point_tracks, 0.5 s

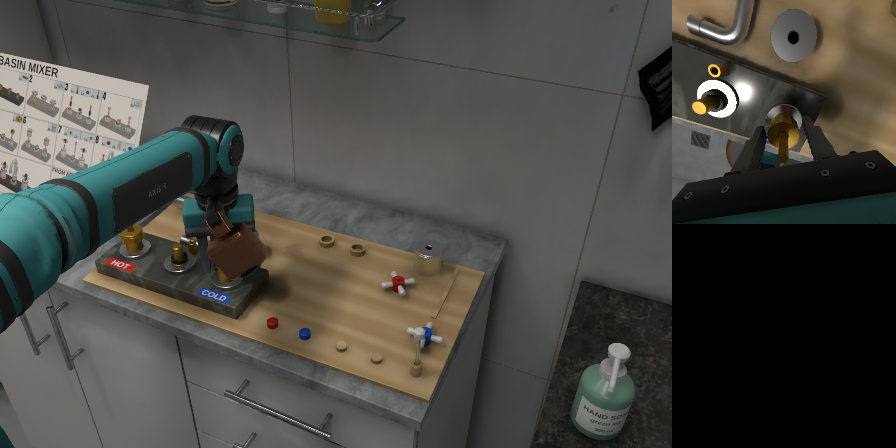R -187 64 1117, 1 81 58, 99 -9 11, 51. Base. Camera 779, -1 -81 -58
0: (216.9, 202.2, 1.047)
1: (203.8, 262.8, 1.113)
2: (245.6, 259.0, 1.121)
base: (0.000, 0.000, 0.000)

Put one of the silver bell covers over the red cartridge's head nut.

0: (217.2, 169.0, 1.012)
1: (203.7, 233.6, 1.078)
2: (246.9, 229.8, 1.086)
